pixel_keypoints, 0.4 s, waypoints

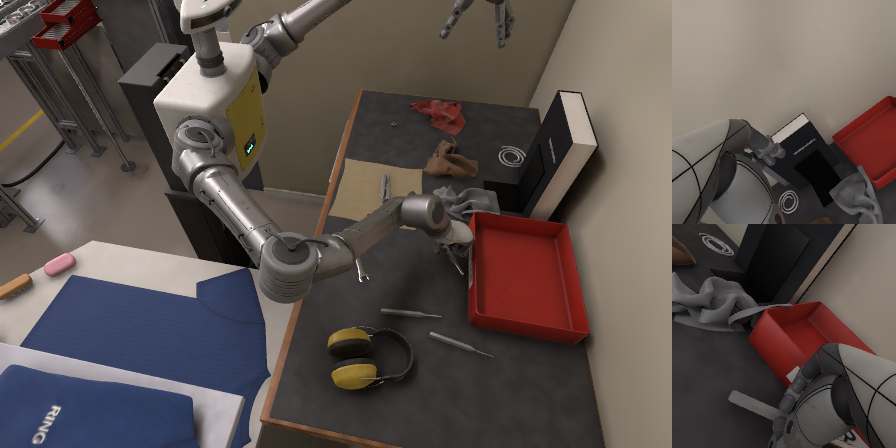R 303 75 1046, 1 62 78, 99 -12 9, 0, tips 18 40 122, 19 61 124, 7 48 69, -11 46 62. L 300 -410 849, 1 62 78, -98 -16 14, 104, tips 9 10 133, 25 -112 135, 6 -113 135, -11 -113 131. Base. Camera 1820, -1 -62 -78

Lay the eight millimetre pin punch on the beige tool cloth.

R621497497t500507497i501493497m500500499r500500499 L651136500606217500664225500 B500500500
